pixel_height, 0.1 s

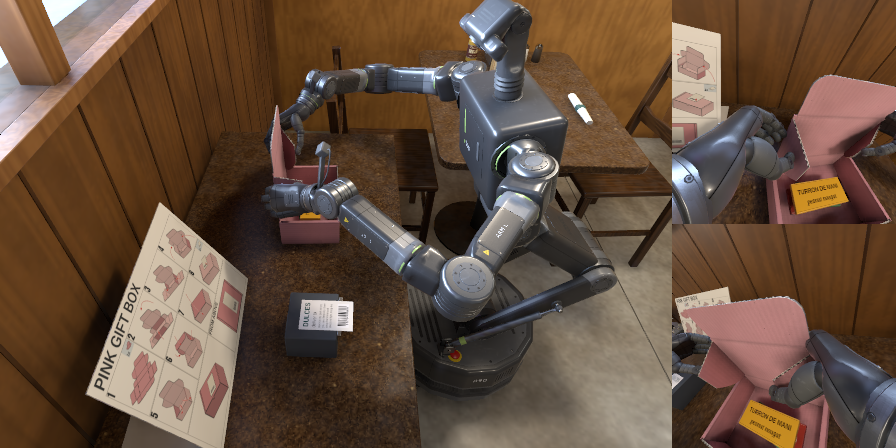R -136 716 1026, 6 61 -79, -100 0 -7, 43, tips 16 18 124, 21 75 125, 4 77 125, -13 74 122, -28 76 109. L -123 717 854, -9 62 78, 99 0 11, 28, tips 15 -32 122, 18 -75 124, 4 -75 124, -13 -75 122, -27 -78 109. Base. Camera 899, 0 70 72, 100 0 0

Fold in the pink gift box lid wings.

R286153180502499500485t500513498i500495499m500496499r500497500l500497500 L286188180500503500472t504471487i502520496m500509498r500503500l500504500 B500500500
